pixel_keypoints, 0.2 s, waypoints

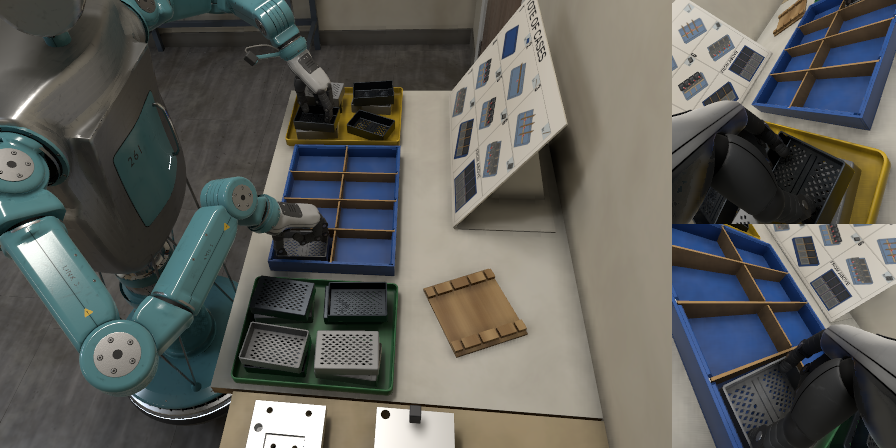R -60 40 1019, 9 64 76, 93 -33 17, 42, tips 16 4 124, 21 87 126, 5 35 74. L -43 -255 1226, 8 64 76, -78 -43 45, 33, tips 15 -12 125, 16 -78 126, 6 -43 73. Base. Camera 826, -8 -64 -76

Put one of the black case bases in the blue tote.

R459467500449539499486521501t499492499i500506499m500501499 L474268503470329504490342501t500501500i499496500m500500502 B500500500
